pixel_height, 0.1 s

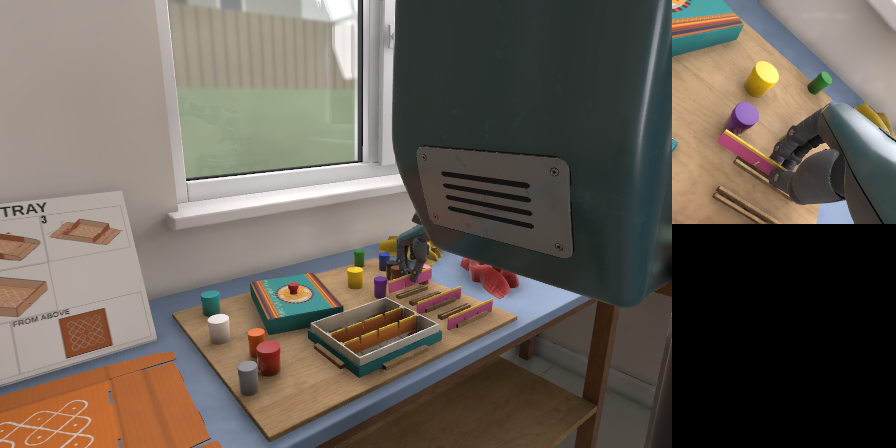R 165 366 903, -1 100 1, -63 -1 78, 0, tips 15 41 125, 24 54 125, 7 54 125, -10 40 62, -21 39 56. Base. Camera 422, 0 26 97, 100 1 0

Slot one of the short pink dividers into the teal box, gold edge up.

R403269081500475501500t500509497i499496499m500495498r500500497l500501498
